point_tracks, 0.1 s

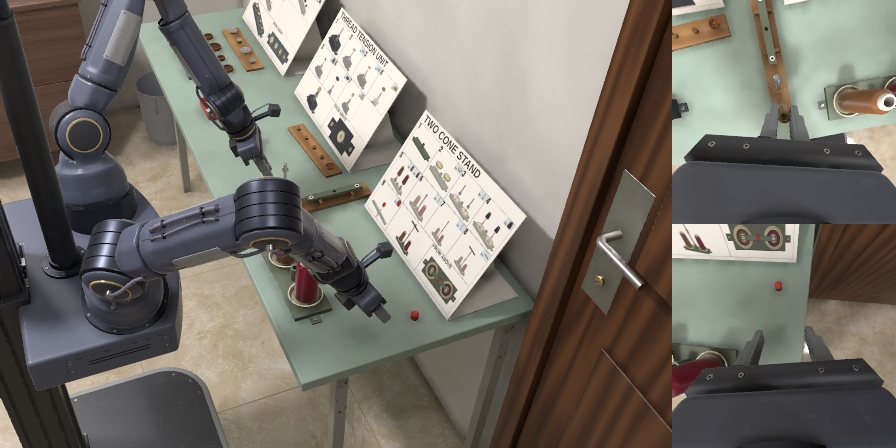R 80 169 1569, 38 46 80, 55 58 -60, 59. L -167 -129 1840, 35 65 67, 14 67 -73, 15. Base. Camera 1302, 4 -74 -67
0: (352.6, 281.5, 1.474)
1: (363.2, 292.8, 1.593)
2: (385.2, 317.6, 1.546)
10: (244.0, 132.8, 1.759)
11: (266.2, 173.8, 1.827)
12: (265.2, 164.9, 1.852)
base: (0.000, 0.000, 0.000)

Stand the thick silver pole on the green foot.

0: (352.5, 281.5, 1.473)
1: (363.0, 292.8, 1.593)
2: (385.1, 317.5, 1.546)
10: (243.6, 123.6, 1.741)
11: (265.9, 164.4, 1.811)
12: (265.1, 157.3, 1.831)
